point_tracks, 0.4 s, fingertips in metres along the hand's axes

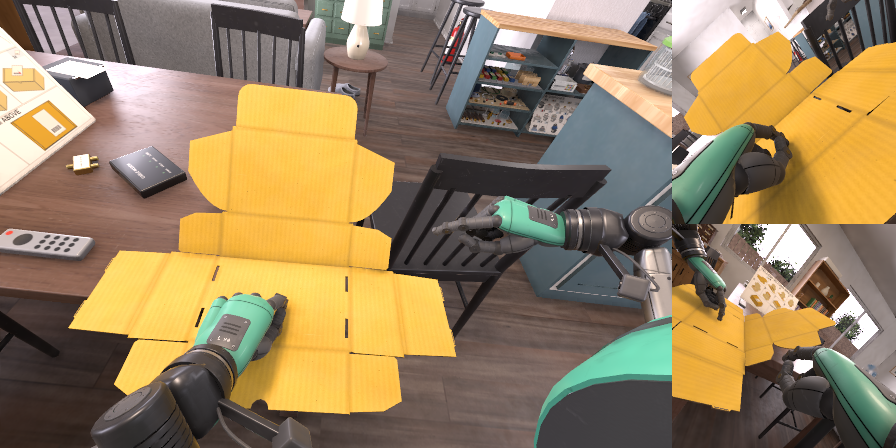R 218 40 511, -56 44 71, -76 -62 -21, 0, tips 33 78 95, 29 110 122, 6 40 64, -10 38 59, -22 37 55. L -105 161 442, -4 45 89, -23 87 -44, 0, tips 33 -78 95, 27 -94 125, 5 -40 64, -10 -38 58, -22 -38 54. Base. Head -26 33. Camera 1189, 11 -69 -72
0: (537.2, 214.4, 0.426)
1: (468.1, 250.5, 0.513)
2: (460.2, 243.3, 0.509)
3 thumb: (0.033, 0.078, 0.095)
4 index: (0.029, 0.110, 0.122)
5 middle: (0.006, 0.040, 0.064)
6 ring: (-0.010, 0.038, 0.059)
7 little: (-0.022, 0.037, 0.055)
10: (244.2, 320.4, 0.334)
11: (260.9, 340.6, 0.437)
12: (265.5, 326.5, 0.446)
13 thumb: (0.033, -0.078, 0.095)
14 index: (0.027, -0.094, 0.125)
15 middle: (0.005, -0.040, 0.064)
16 ring: (-0.010, -0.038, 0.058)
17 little: (-0.022, -0.038, 0.054)
base: (0.000, 0.000, 0.000)
head: (-0.455, 0.577)

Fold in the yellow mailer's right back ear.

0: (537.2, 214.5, 0.426)
1: (468.1, 250.5, 0.513)
2: (460.2, 243.3, 0.509)
3 thumb: (0.032, 0.078, 0.094)
7 little: (-0.021, 0.037, 0.055)
10: (230.1, 288.9, 0.311)
11: (247.8, 327.4, 0.406)
12: (255.3, 313.6, 0.417)
14 index: (0.028, -0.102, 0.124)
16 ring: (-0.010, -0.038, 0.059)
